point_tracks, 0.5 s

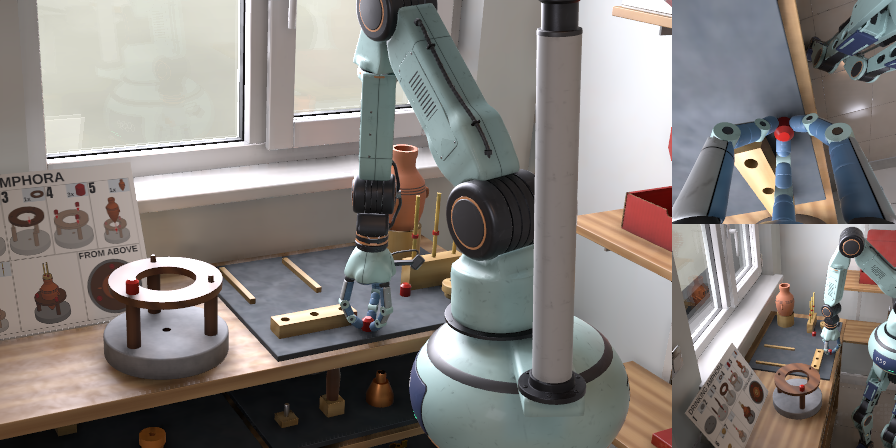R 60 181 1815, -3 94 34, -33 31 -89, 16, tips 0 -16 146, 14 8 146, -14 8 146. Base. Camera 830, 4 -94 -35
0: (369.9, 260.5, 1.774)
1: (370.1, 316.0, 1.831)
2: (364.2, 323.8, 1.799)
3: (0.000, -0.016, 0.146)
4: (0.014, 0.008, 0.146)
5: (-0.014, 0.008, 0.146)
base: (0.000, 0.000, 0.000)

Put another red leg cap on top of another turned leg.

0: (353.9, 227.4, 1.751)
1: (353.3, 286.2, 1.801)
2: (349.7, 290.5, 1.782)
3: (0.000, -0.003, 0.139)
4: (-0.003, -0.002, 0.136)
5: (0.003, -0.002, 0.135)
